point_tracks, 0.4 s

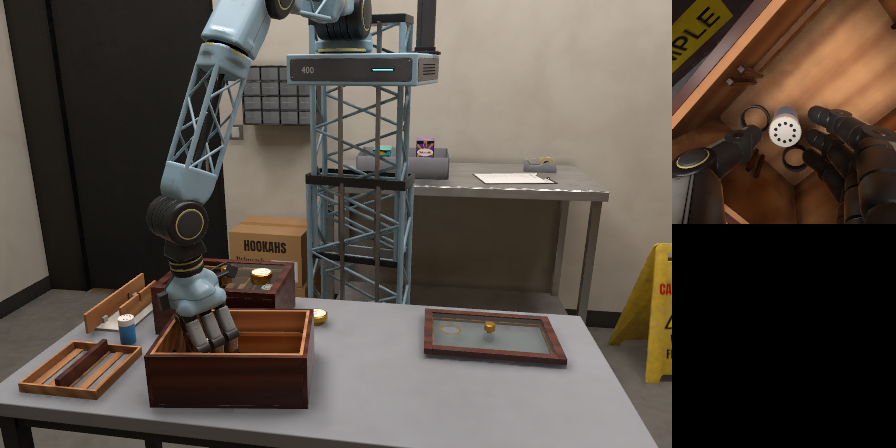R -259 247 1056, 8 92 38, 67 23 -70, 52, tips 0 -39 176, 30 36 178, 0 36 179, -30 36 178. Base. Camera 1394, 0 -96 -28
0: (192.4, 295.6, 1.010)
1: (194.6, 341.6, 1.081)
2: (212.6, 356.1, 1.030)
3: (0.000, -0.039, 0.176)
4: (0.030, 0.036, 0.178)
5: (0.000, 0.036, 0.179)
6: (-0.030, 0.036, 0.178)
base: (0.000, 0.000, 0.000)

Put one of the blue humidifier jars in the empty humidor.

0: (204.1, 293.9, 1.012)
1: (197.9, 338.0, 1.083)
2: (216.9, 355.2, 1.036)
5: (0.000, 0.036, 0.178)
